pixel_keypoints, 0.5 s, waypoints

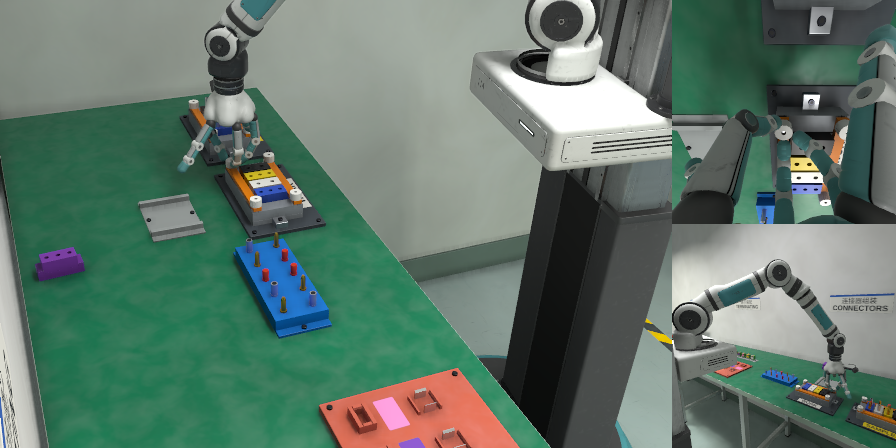R -215 -138 1735, -3 84 54, 85 30 -42, 22, tips 0 -18 147, 112 -36 130, 11 16 147, -12 16 147, -111 -36 131. Base. Camera 884, 3 -85 -53

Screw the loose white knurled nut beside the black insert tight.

R394319500394396500396403500t500512494i496502504m493491495r507490495l503501503 B500500500
